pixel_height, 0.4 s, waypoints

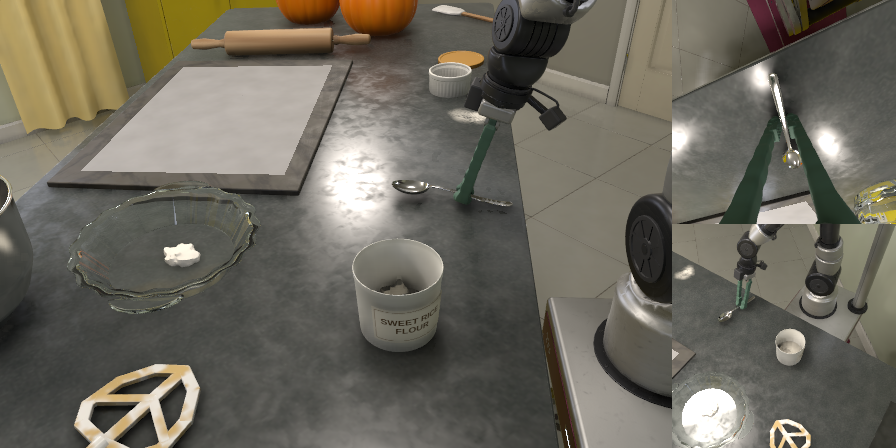R 166 495 788, -25 97 8, -35 -1 -94, 7. Camera 520, -4 57 82, 100 7 0

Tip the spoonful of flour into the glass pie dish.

R464192019500500500493
